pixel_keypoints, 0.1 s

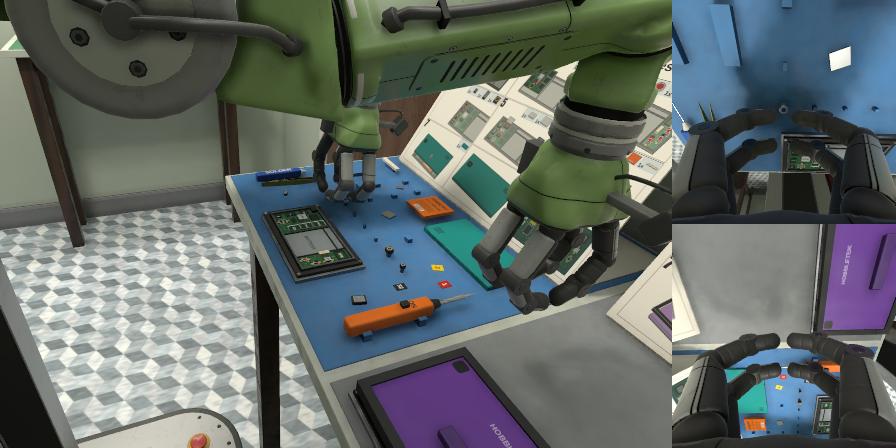R 184 66 419, -6 85 52, -92 16 -36, 6, tips 18 -11 131, 18 11 131, -18 11 131, -18 -11 131. L 0 -43 698, -22 86 45, 39 51 -77, 14, tips 18 15 130, 18 -15 131, -18 -15 131, -18 15 131. Base. Camera 350, 6 -85 -53

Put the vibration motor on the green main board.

R736432500700600498684606502t500500500i500500500m500500500r500499500 L517352502503469500494453505t500499500i500500500m500500500r500500500 B500500500
